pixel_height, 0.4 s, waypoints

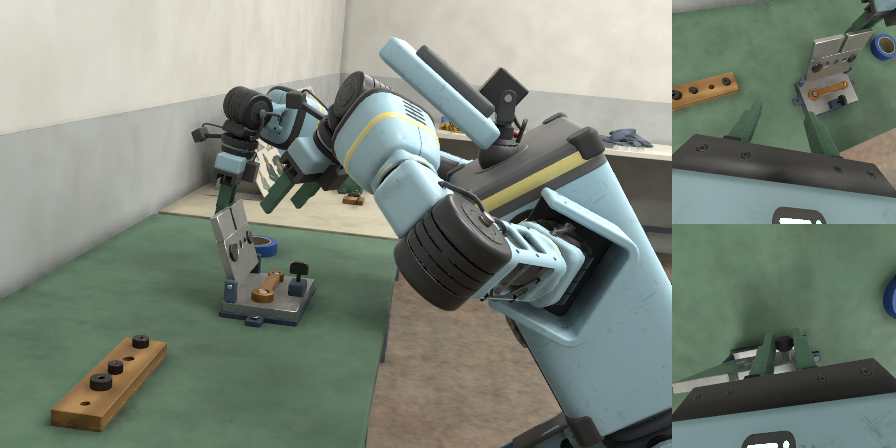R -189 331 1449, -17 98 1, 13 2 99, 24. L -57 233 1143, -51 77 38, 60 1 80, 60. Base. Camera 473, 2 22 97, 100 -9 0

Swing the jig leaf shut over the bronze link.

R257208160503500520496 L284200241500500500500 B500500500
